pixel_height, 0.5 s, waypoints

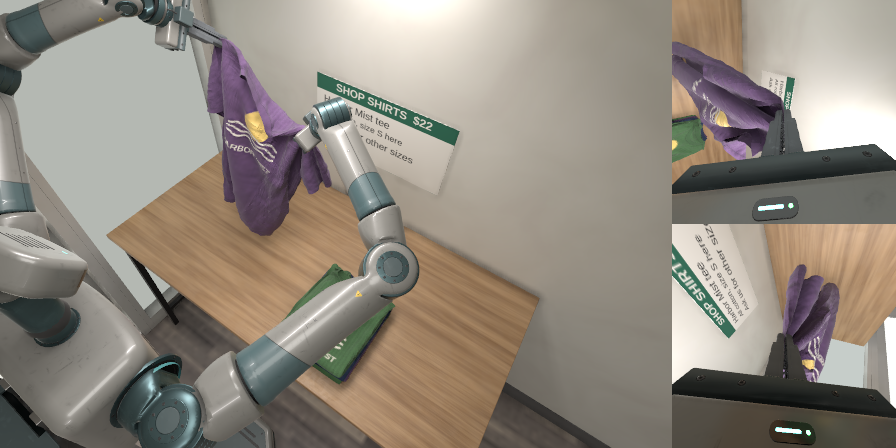R -44 691 852, -21 74 64, -73 32 -60, 3. L -274 497 984, 51 64 57, 14 -72 68, 3. Base. Camera 1319, 3 78 63, 100 -4 0

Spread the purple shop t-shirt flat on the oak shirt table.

R314116707503503463502 L211041803503512505502 B500500500
